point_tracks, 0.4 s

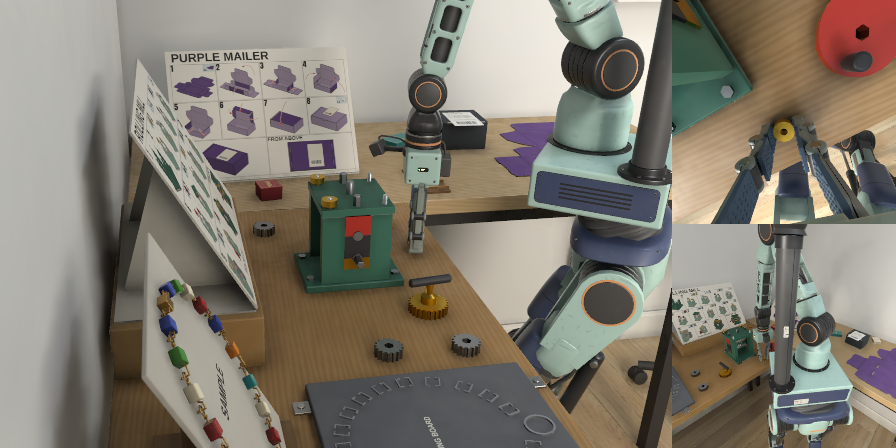R 147 26 1451, -3 91 41, 4 -40 91, 24. Base. Camera 633, 3 -91 -41
0: (419.3, 176.5, 1.402)
1: (415.1, 242.3, 1.431)
2: (413.9, 232.2, 1.471)
base: (0.000, 0.000, 0.000)

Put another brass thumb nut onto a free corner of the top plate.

0: (419.4, 174.1, 1.401)
1: (415.0, 237.3, 1.440)
2: (414.2, 232.5, 1.459)
